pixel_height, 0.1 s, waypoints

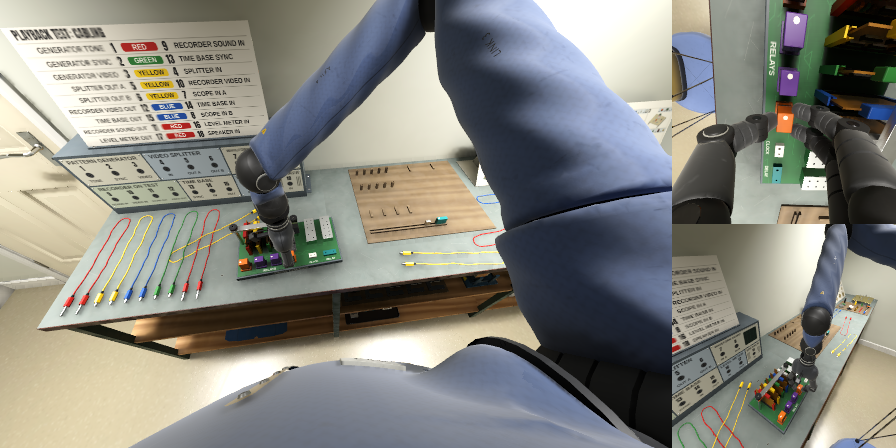R -156 645 380, -1 100 6, -23 -6 97, 14, tips 0 -18 175, 15 19 177, -15 18 177. Base. Head -7 52. Camera 713, 0 79 62, 100 0 0

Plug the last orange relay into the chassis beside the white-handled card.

R288253067499500500503t500499500i500501500m500501500 B500500500 E500499
